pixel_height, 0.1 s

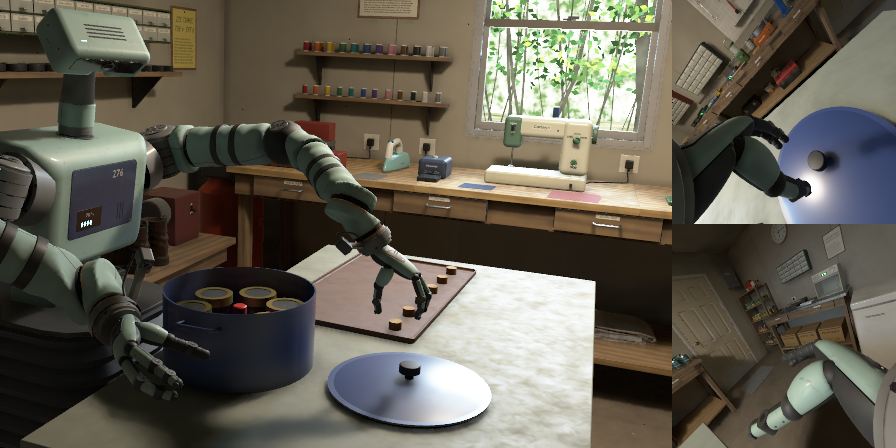R -158 363 779, 93 34 -16, -17 0 -98, 81, tips 13 -10 103, 20 86 105, 5 88 105. L 128 423 1184, -2 100 1, -99 -2 14, 56, tips 13 -5 105, 20 -74 105, 5 -74 105. Base. Camera 571, 1 23 97, 100 -5 0

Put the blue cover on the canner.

R186370208t500499500i500502500m500500500 L411334106498515499501t500500500i500500500m500500500 B500500500
